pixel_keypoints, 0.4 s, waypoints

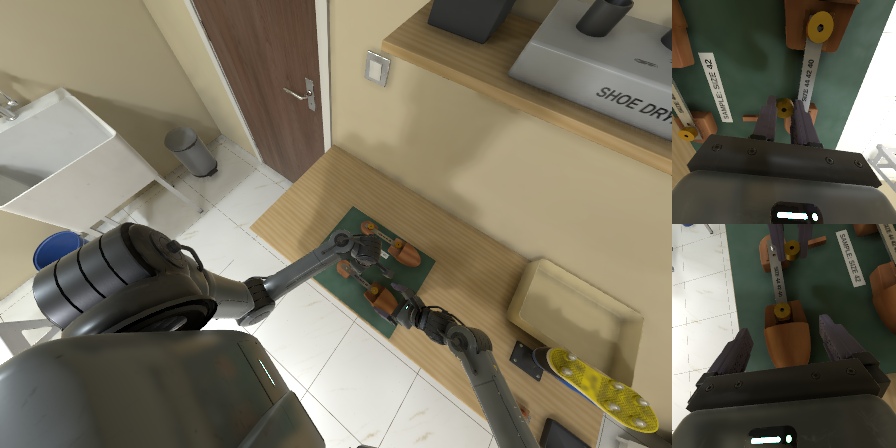R 177 260 783, -50 -9 86, 66 -68 31, 94. L 95 161 837, 0 42 91, -74 62 -28, 23. Base. Camera 904, 0 -41 -91

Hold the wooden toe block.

R577631500 L513548497510566500512558495 B500500500
